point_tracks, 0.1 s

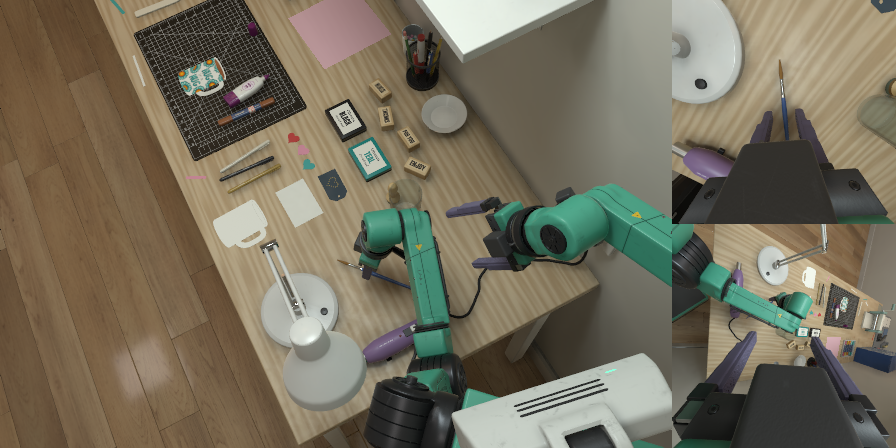R 206 22 1072, -39 7 92, -48 -87 -14, 80. L 74 91 1468, -4 36 93, 40 -85 35, 33. Camera 1423, -10 -41 -91
0: (515.1, 232.4, 0.962)
1: (480.8, 264.3, 1.079)
2: (451.9, 209.0, 1.065)
10: (374.6, 246.9, 1.357)
11: (374.3, 254.7, 1.477)
12: (364.8, 276.1, 1.459)

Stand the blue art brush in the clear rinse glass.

0: (515.3, 232.5, 0.962)
1: (481.0, 264.4, 1.079)
2: (452.1, 209.1, 1.065)
10: (373.4, 250.5, 1.372)
11: (373.5, 257.4, 1.493)
12: (364.1, 278.8, 1.475)
